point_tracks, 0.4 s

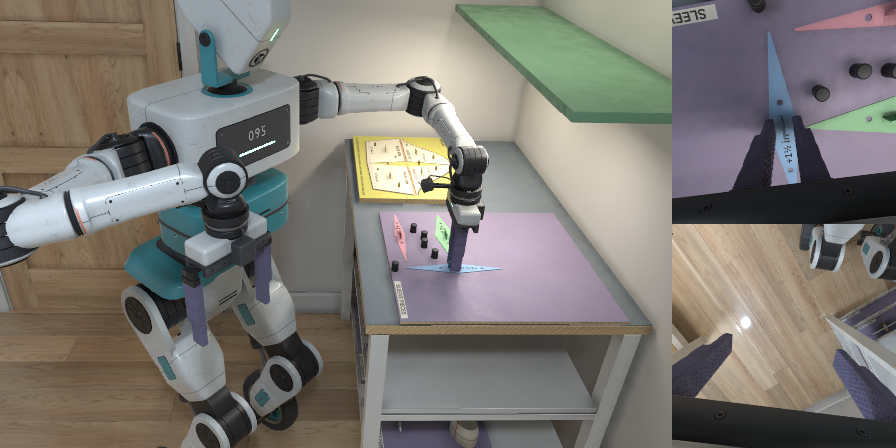R -169 150 978, -3 86 51, 62 -38 69, 128. L 275 89 1386, -3 86 51, -3 -51 86, 22. Base. Camera 795, 3 -86 -51
0: (227.6, 253.1, 0.918)
1: (197.2, 337.3, 0.928)
2: (263.7, 293.3, 1.029)
10: (460.2, 216.5, 1.325)
11: (451.4, 256.1, 1.404)
12: (455.0, 266.3, 1.368)
base: (0.000, 0.000, 0.000)

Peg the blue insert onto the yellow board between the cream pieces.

10: (460.2, 216.4, 1.325)
11: (452.3, 258.6, 1.395)
12: (454.1, 263.5, 1.377)
